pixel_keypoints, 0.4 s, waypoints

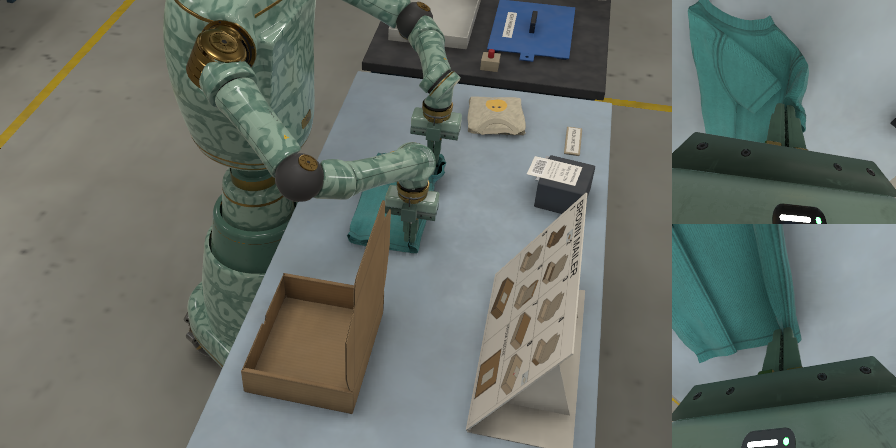R 166 26 1981, 2 75 66, 97 16 -20, 2. L 232 -159 2106, 0 76 65, 97 16 -19, 2. Base. Camera 1366, -1 -75 -66

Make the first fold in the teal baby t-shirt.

R565445498559507498566508499 L573335508574398508568397507 B500500500
